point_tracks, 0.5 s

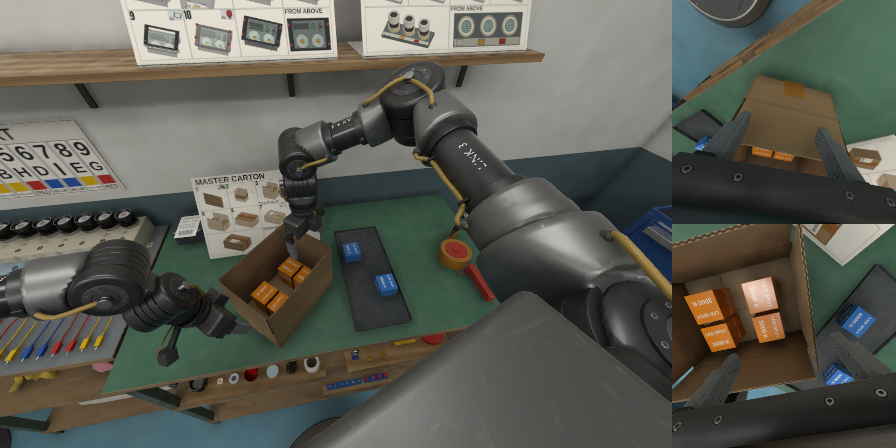R -82 51 706, 0 71 71, 55 -59 59, 110. L -243 221 576, 20 46 86, -83 -38 40, 80. Base. Head -29 45. Camera 755, 0 -70 -71
0: (302.9, 209.5, 0.621)
1: (291.8, 255.7, 0.667)
2: (319.7, 227.0, 0.744)
10: (196.5, 308.9, 0.472)
11: (217.8, 306.2, 0.595)
12: (246.2, 329.0, 0.556)
base: (0.000, 0.000, 0.000)
head: (-0.510, 0.790)

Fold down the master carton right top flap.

0: (302.5, 209.4, 0.622)
1: (291.5, 255.6, 0.668)
2: (319.4, 226.9, 0.745)
10: (199.4, 313.1, 0.480)
11: (219.6, 308.7, 0.604)
12: (247.9, 331.6, 0.565)
